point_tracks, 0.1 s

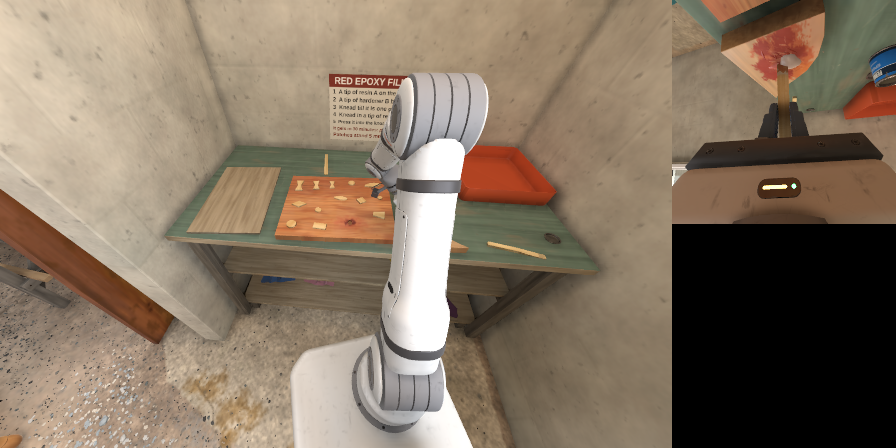R 285 -38 734, 70 62 35, 30 -70 65, 16. Base. Camera 627, 0 -68 -73
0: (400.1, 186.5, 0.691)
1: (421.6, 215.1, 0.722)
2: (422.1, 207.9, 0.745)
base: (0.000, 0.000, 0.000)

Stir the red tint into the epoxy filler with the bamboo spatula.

0: (400.0, 189.1, 0.685)
1: (421.5, 217.3, 0.718)
2: (421.9, 211.7, 0.736)
